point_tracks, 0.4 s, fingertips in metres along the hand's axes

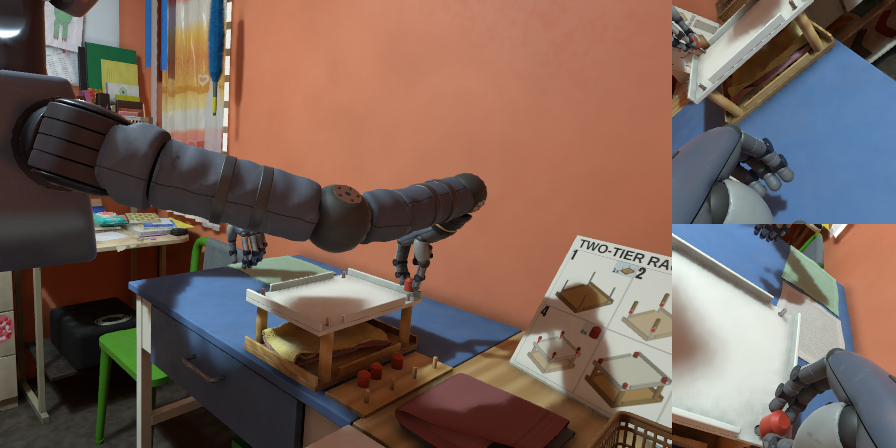R 153 116 985, -7 98 18, -53 -19 82, 15, tips 15 32 124, 23 62 125, 6 60 126, -10 43 56, -22 42 51. L -247 96 1250, -7 98 18, -71 -17 68, 36, tips 15 -22 124, 21 -72 125, 4 -72 125, -12 -73 122, -27 -74 109. Base. Camera 432, 7 -98 -18
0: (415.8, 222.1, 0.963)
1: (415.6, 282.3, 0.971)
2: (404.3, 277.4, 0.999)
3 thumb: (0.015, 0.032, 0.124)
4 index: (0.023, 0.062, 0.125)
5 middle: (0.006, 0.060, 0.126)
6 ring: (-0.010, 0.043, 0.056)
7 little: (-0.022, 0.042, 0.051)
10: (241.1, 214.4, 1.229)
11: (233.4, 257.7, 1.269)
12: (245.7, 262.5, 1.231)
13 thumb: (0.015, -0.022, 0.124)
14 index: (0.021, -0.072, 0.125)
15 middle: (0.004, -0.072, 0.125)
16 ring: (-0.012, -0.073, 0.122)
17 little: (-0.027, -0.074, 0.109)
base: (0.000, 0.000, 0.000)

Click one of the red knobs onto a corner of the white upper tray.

0: (415.7, 223.2, 0.964)
1: (413.1, 282.3, 0.977)
2: (406.5, 279.4, 0.994)
3 thumb: (0.015, 0.039, 0.122)
4 index: (0.023, 0.059, 0.124)
5 middle: (0.006, 0.056, 0.123)
10: (241.1, 214.4, 1.229)
11: (233.5, 257.7, 1.269)
12: (245.7, 262.5, 1.231)
